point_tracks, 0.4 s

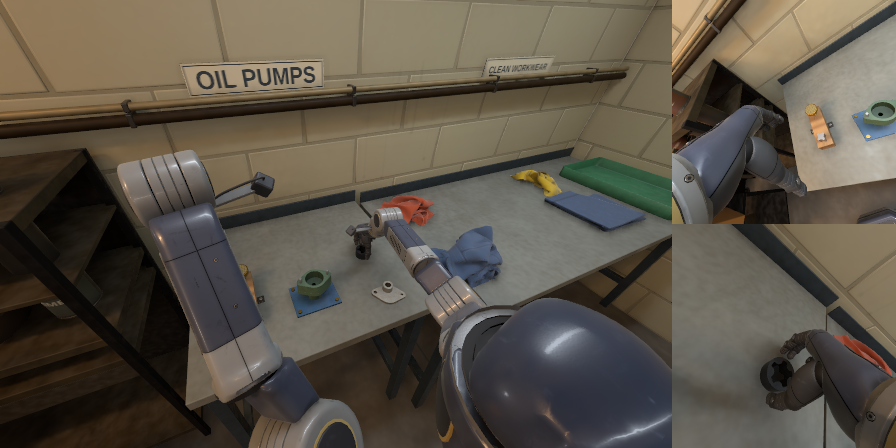R 98 90 933, 0 80 60, -31 -57 76, 66, tips 15 6 124, 24 88 126, 6 87 125, -10 40 66, -21 39 60. L -217 67 464, 0 80 60, 56 50 -66, 96, tips 15 12 123, 21 -106 124, 4 -106 125, -13 -107 122, -28 -104 102. Base. Camera 666, 0 -80 -61
0: (364.1, 221.3, 0.861)
1: (366.5, 255.5, 0.900)
2: (357.3, 240.3, 0.966)
3: (0.015, 0.006, 0.124)
4: (0.024, 0.088, 0.126)
5: (0.006, 0.087, 0.125)
6: (-0.010, 0.040, 0.066)
7: (-0.021, 0.039, 0.060)
10: (193.6, 204.6, 0.391)
11: (224.3, 280.7, 0.425)
12: (208.3, 242.5, 0.502)
13: (0.015, 0.012, 0.123)
14: (0.021, -0.106, 0.124)
15: (0.004, -0.106, 0.125)
16: (-0.013, -0.107, 0.122)
17: (-0.028, -0.104, 0.102)
base: (0.000, 0.000, 0.000)

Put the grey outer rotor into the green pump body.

0: (364.2, 221.8, 0.862)
1: (366.0, 254.7, 0.906)
2: (358.1, 241.7, 0.962)
3: (0.015, 0.012, 0.124)
4: (0.023, 0.081, 0.126)
5: (0.006, 0.079, 0.125)
6: (-0.010, 0.041, 0.066)
10: (193.5, 204.6, 0.392)
11: (224.1, 280.8, 0.425)
12: (208.2, 242.6, 0.502)
